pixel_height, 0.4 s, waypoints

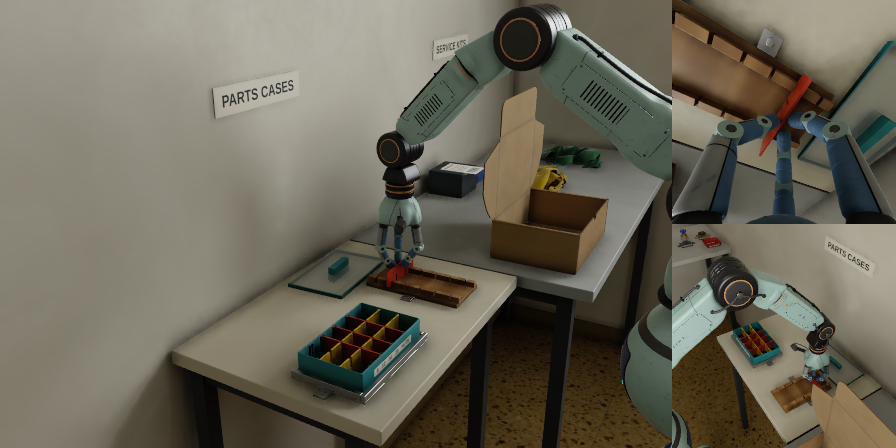R 119 576 1285, -1 100 0, -83 -1 55, 14, tips 0 -15 147, 13 7 147, -13 8 147. Base. Camera 626, -1 35 93, 100 3 0

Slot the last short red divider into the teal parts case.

R398259050500500500487t500504500i492496500m507496500
